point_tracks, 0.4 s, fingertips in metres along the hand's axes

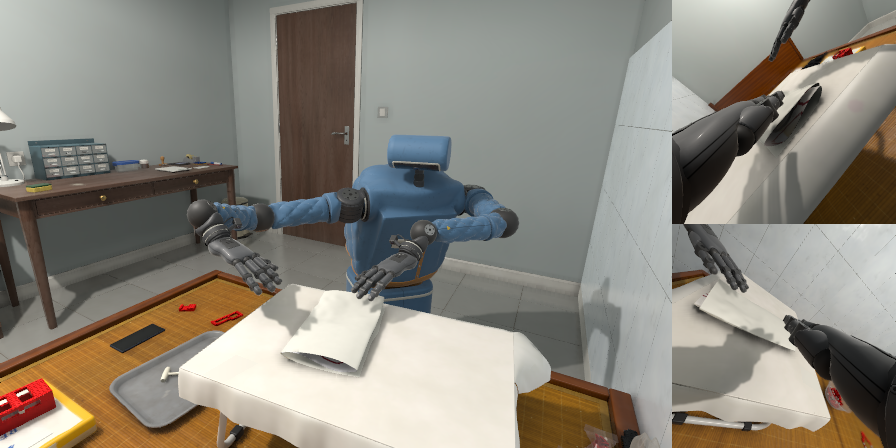R -206 156 873, 17 98 12, 74 -5 -67, 28, tips 58 103 74, 33 143 96, 6 153 102, -22 142 100. L 116 197 968, -23 97 6, 68 11 73, 28, tips 58 -103 74, 33 -143 96, 6 -153 101, -22 -144 97. Camera 732, 1 -96 -28
0: (237.6, 239.8, 0.858)
1: (242.1, 288.5, 0.889)
2: (254.1, 290.0, 0.857)
3 thumb: (0.058, 0.103, 0.074)
4 index: (0.033, 0.143, 0.096)
5 middle: (0.006, 0.153, 0.102)
6 ring: (-0.022, 0.142, 0.100)
10: (390.0, 254.1, 0.961)
11: (384.6, 298.0, 0.986)
12: (373.7, 298.7, 0.951)
13 thumb: (0.058, -0.103, 0.074)
14 index: (0.033, -0.143, 0.096)
15 middle: (0.006, -0.153, 0.101)
16 ring: (-0.022, -0.144, 0.097)

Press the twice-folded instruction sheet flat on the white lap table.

0: (264.3, 242.8, 0.919)
1: (267.9, 288.2, 0.950)
2: (281.1, 289.0, 0.920)
4 index: (0.033, 0.142, 0.097)
5 middle: (0.006, 0.152, 0.102)
6 ring: (-0.022, 0.145, 0.096)
10: (407.9, 257.0, 0.938)
11: (401.3, 301.1, 0.967)
12: (387.3, 300.3, 0.943)
14 index: (0.033, -0.143, 0.097)
15 middle: (0.006, -0.152, 0.102)
16 ring: (-0.022, -0.144, 0.098)
